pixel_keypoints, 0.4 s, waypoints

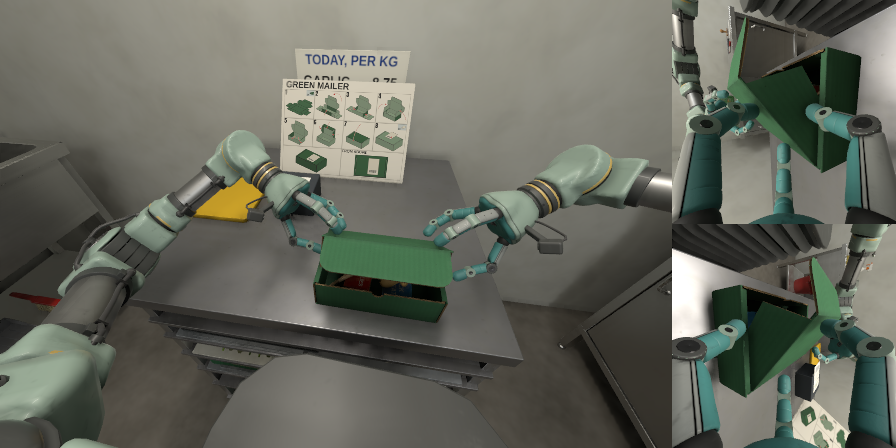R 191 42 444, -84 50 20, -51 -86 -2, 92, tips 0 -56 146, 48 26 147, -45 26 146. L -10 18 485, 75 66 -4, -64 75 19, 60, tips 0 37 146, 34 -21 147, -33 -19 147. Base. Head 11 41. Camera 1302, 0 -75 -66

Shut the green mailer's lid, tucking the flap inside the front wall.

R687513364623596462593526401t500502500i498500500m499501500 L461415510481503540510473523t500500500i499503500m500500500 B500500501
